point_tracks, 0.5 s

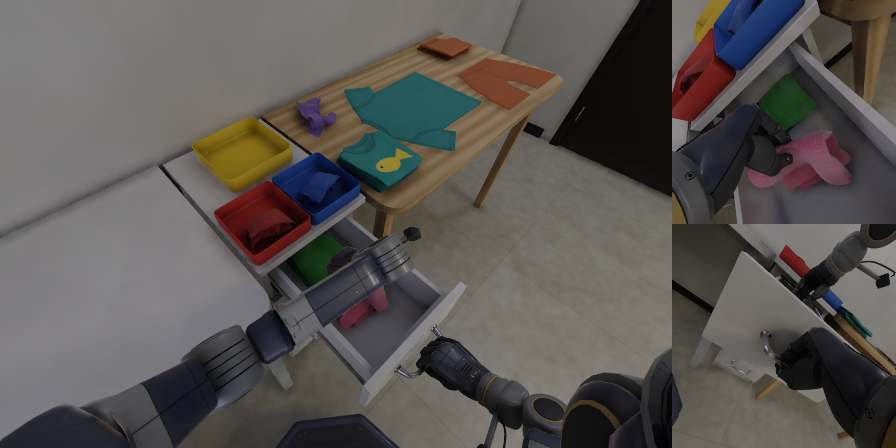R 193 309 685, -26 36 90, -63 -77 13, 0, tips 16 47 122, 21 54 126, 5 45 123, -11 50 121, -27 63 109. L 42 134 756, 7 69 72, 65 52 -56, 5, tips 9 -29 124, 21 -47 125, 1 -50 127, -13 -48 122, -28 -49 109. Base. Head -6 52. Camera 1370, 0 -62 -78
0: (457.7, 368.4, 0.577)
1: (427.2, 369.3, 0.684)
2: (421.1, 361.7, 0.686)
3: (0.016, 0.047, 0.122)
4: (0.021, 0.054, 0.126)
5: (0.005, 0.045, 0.123)
6: (-0.011, 0.050, 0.121)
7: (-0.027, 0.063, 0.109)
10: (350.8, 247.4, 0.669)
11: (356.1, 282.3, 0.749)
12: (348.9, 275.8, 0.763)
13: (0.009, -0.029, 0.124)
14: (0.021, -0.047, 0.125)
15: (0.001, -0.050, 0.127)
16: (-0.013, -0.048, 0.122)
17: (-0.028, -0.049, 0.109)
base: (0.000, 0.000, 0.000)
head: (-0.098, 0.899)

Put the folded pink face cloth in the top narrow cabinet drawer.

0: (457.9, 368.6, 0.575)
1: (427.4, 369.4, 0.682)
2: (421.2, 361.6, 0.684)
3: (0.021, 0.074, 0.107)
4: (0.019, 0.032, 0.115)
5: (0.005, 0.041, 0.120)
6: (-0.011, 0.045, 0.118)
7: (-0.027, 0.062, 0.109)
10: (340.2, 244.5, 0.706)
11: (347.3, 278.4, 0.785)
12: (341.9, 273.8, 0.796)
13: (0.020, -0.067, 0.108)
14: (0.019, -0.029, 0.115)
15: (0.005, -0.037, 0.120)
16: (-0.012, -0.047, 0.122)
